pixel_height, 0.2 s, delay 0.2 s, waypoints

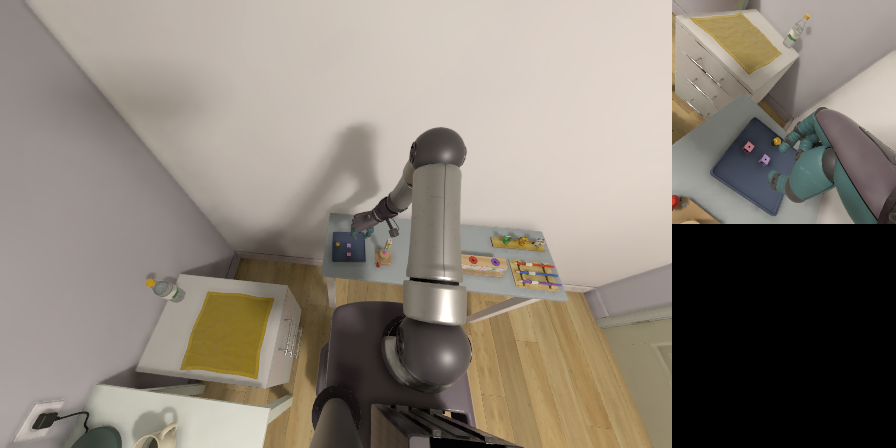R 100 864 464, 0 100 -1, -100 0 -8, 14, tips 15 26 124, 15 67 126, 7 43 74, -10 40 66, -22 39 60. Base. Head 5 59. Camera 997, 0 85 52, 100 0 0

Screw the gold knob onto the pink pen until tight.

R339239065501475500501t500499500i500500500m500500500r500500500l500500500 B501500500 E501498
